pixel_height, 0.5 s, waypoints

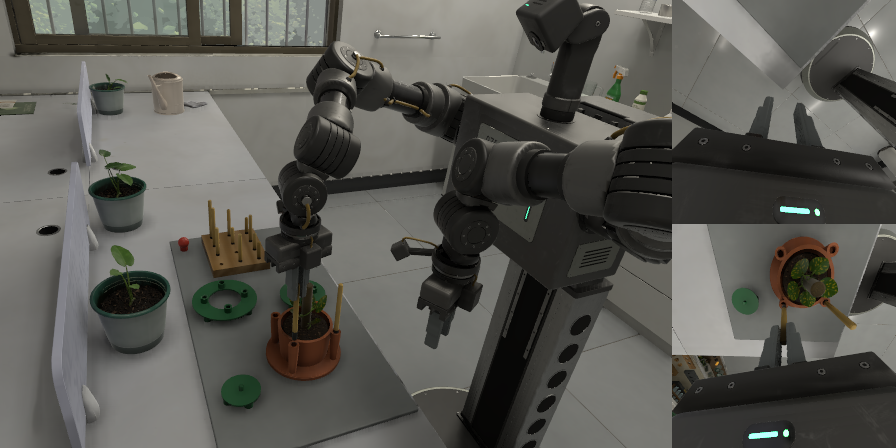R -26 549 709, 0 100 0, 79 0 62, 9. L 208 526 594, 0 100 0, 60 0 80, 30. Base. Camera 773, 4 49 87, 100 -8 0

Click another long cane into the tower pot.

R295303195500500500491 L437332247 B500500500
